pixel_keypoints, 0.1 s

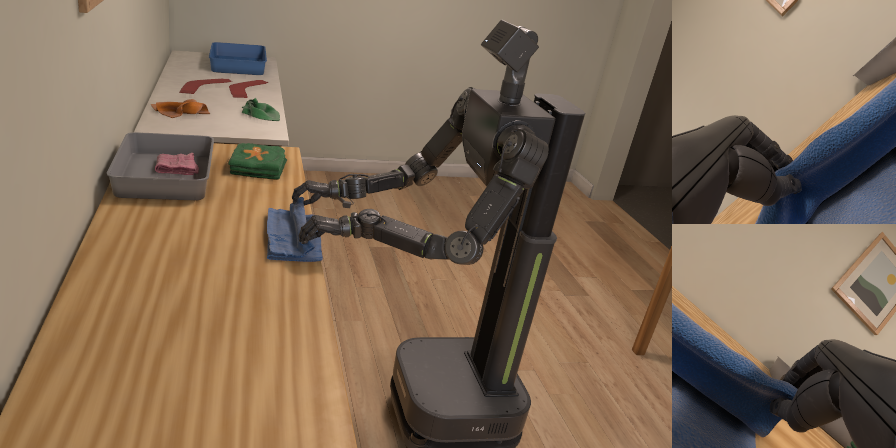R -128 -69 2104, -76 62 22, -64 -64 -42, 1, tips 12 34 103, 16 49 105, 3 48 104, -10 43 102, -23 45 91. L -98 41 1898, -75 62 22, 65 63 42, 0, tips 13 -31 105, 18 -43 106, 1 -42 107, -11 -38 102, -24 -40 92. Base. Camera 964, 10 -89 -46

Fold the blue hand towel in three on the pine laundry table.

R485429497459464496457461498t505525486i501483493m501494497r500500500 L494476496466516496461510496t505466482i497520490m503511493r500500500l500499500 B500500500
